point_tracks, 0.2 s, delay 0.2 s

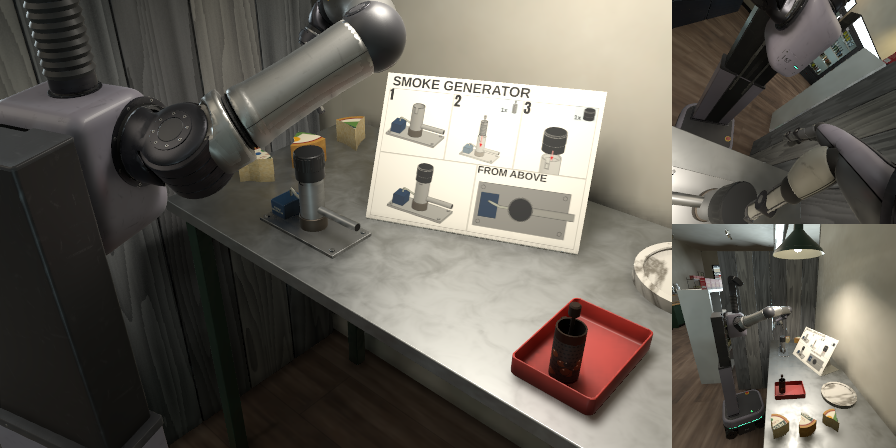R -75 -199 1185, 5 85 53, -94 22 -27, 81, tips 13 -10 103, 19 88 105, 6 89 106, -9 34 55. Base. Camera 1563, -5 -85 -52
0: (287.7, 46.6, 1.122)
1: (319.8, 107.8, 1.198)
2: (266.4, 117.6, 1.171)
3: (0.013, -0.010, 0.103)
4: (0.019, 0.088, 0.105)
5: (0.006, 0.089, 0.106)
6: (-0.009, 0.034, 0.055)
base: (0.000, 0.000, 0.000)

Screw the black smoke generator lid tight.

0: (287.6, 45.6, 1.120)
1: (319.5, 106.8, 1.198)
2: (266.3, 116.8, 1.169)
4: (0.019, 0.089, 0.105)
